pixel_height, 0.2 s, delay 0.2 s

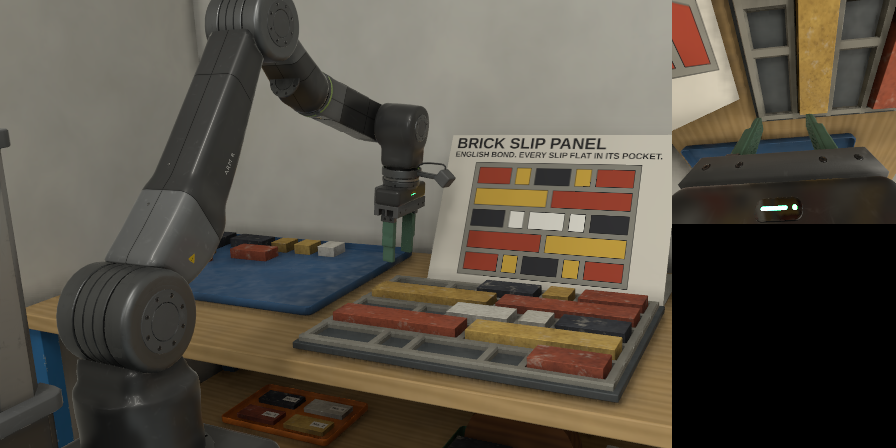R 89 353 1347, -9 100 5, -51 0 -86, 62. Base. Camera 440, -1 22 98, 100 6 0

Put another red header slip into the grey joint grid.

R372240086497500493500 B500500500
